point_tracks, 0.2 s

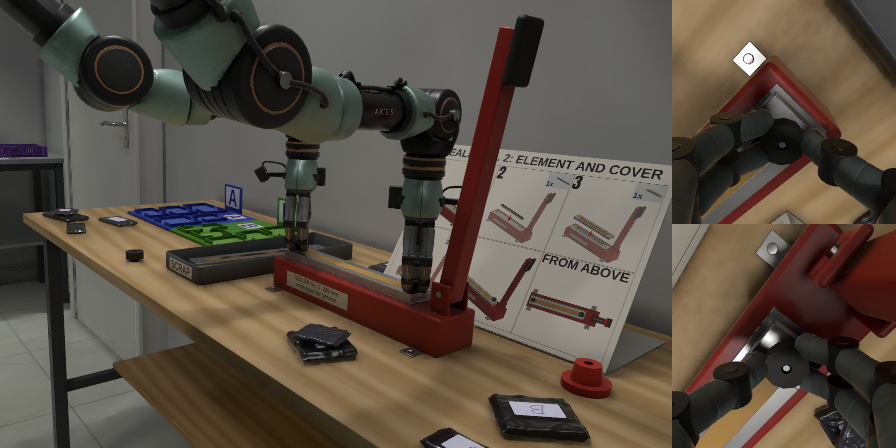R 115 79 852, -5 98 20, -15 19 -97, 15, tips 0 -17 145, 12 15 146, -12 16 146. L -65 29 1057, -4 98 19, 13 -18 98, 16, tips 0 18 144, 12 -15 146, -12 -16 146. Base. Camera 324, 4 -98 -19
0: (420.7, 195.5, 0.828)
1: (414.7, 274.1, 0.869)
2: (414.3, 281.0, 0.835)
3: (0.000, -0.017, 0.145)
4: (0.012, 0.015, 0.146)
5: (-0.012, 0.016, 0.146)
10: (301.0, 172.6, 1.034)
11: (300.7, 237.2, 1.074)
12: (296.9, 241.4, 1.039)
13: (0.000, 0.018, 0.144)
14: (0.012, -0.015, 0.146)
15: (-0.012, -0.016, 0.146)
base: (0.000, 0.000, 0.000)

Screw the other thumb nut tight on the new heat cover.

0: (420.5, 195.1, 0.828)
1: (415.5, 275.3, 0.861)
2: (413.1, 279.0, 0.842)
3: (0.000, 0.017, 0.125)
4: (0.012, -0.011, 0.133)
5: (-0.012, -0.011, 0.133)
10: (301.8, 172.3, 1.034)
11: (301.3, 238.0, 1.066)
12: (297.6, 240.1, 1.047)
13: (0.000, -0.014, 0.126)
14: (0.012, 0.011, 0.134)
15: (-0.012, 0.011, 0.132)
